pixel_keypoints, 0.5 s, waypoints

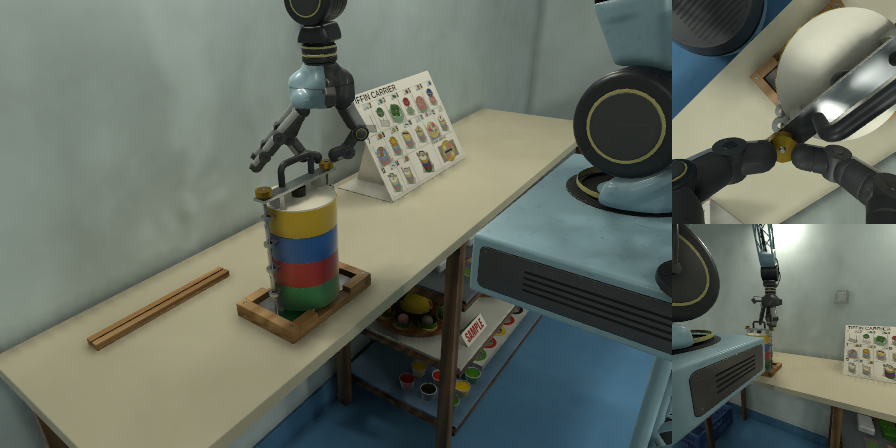R -19 -116 970, 4 89 44, -99 10 -10, 11, tips 0 -18 157, 30 125 157, 0 16 159, -30 124 158. Base. Camera 592, -4 -89 -45

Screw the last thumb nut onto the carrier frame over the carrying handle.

R485311504496410490482405516t500500501i500500500m500500501r500501498 B500500500
